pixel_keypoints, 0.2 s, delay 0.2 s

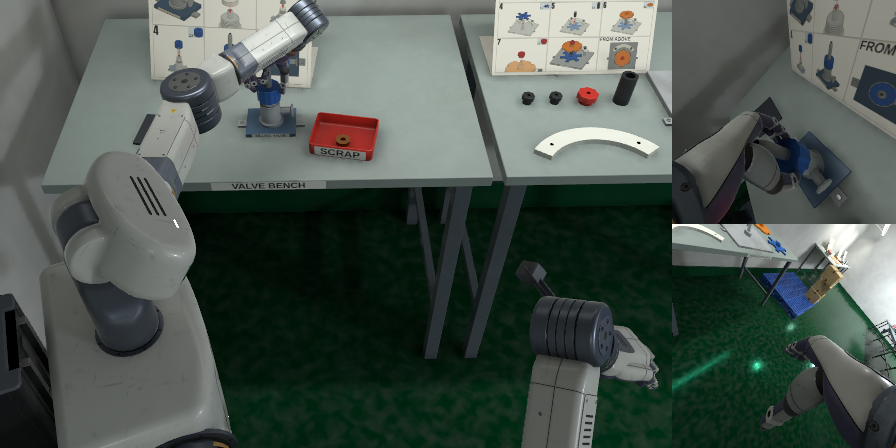R 348 209 906, 0 67 74, 93 -27 25, 96, tips 15 -12 123, 21 106 124, 4 106 125, -13 107 122, -28 104 102. L -159 -320 1556, 0 68 74, 97 17 -15, 50, tips 15 -13 124, 24 -78 125, 6 -78 125, -10 -40 66, -21 -39 59. Base. Camera 1046, 0 -67 -74

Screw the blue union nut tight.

R781654500 L427227501439301495425287506t502467493i499516497m500517495r500500495l501499496 B500500500
